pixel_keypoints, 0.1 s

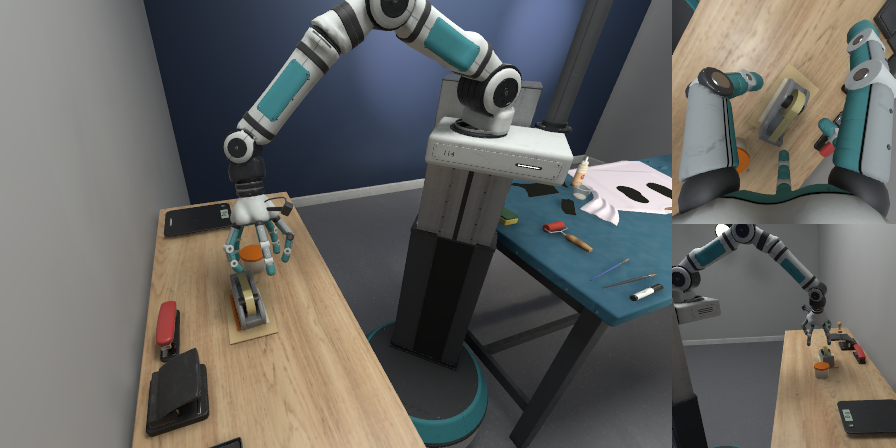R -169 81 780, 12 97 21, -99 13 -5, 115, tips 0 -51 147, 95 -31 142, 34 46 147, -52 71 147, -78 -25 147. Camera 1595, 3 -84 -53

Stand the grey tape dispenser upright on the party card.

R426463500465533500404546500t500499500i500500500m500500500r501500500l500500500
